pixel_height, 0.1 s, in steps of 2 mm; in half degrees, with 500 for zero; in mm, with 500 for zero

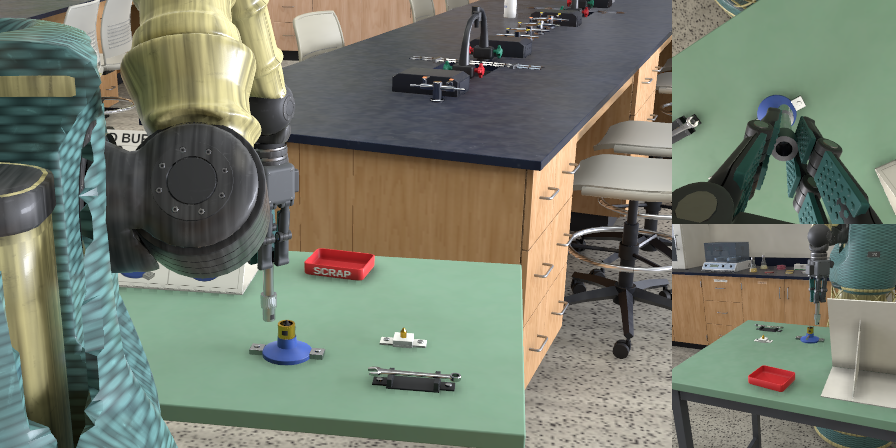R -104 538 1441, 0 100 0, -57 0 82, 17. Camera 1575, 0 32 95, 100 0 0

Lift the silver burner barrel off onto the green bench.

R242269508500523500483
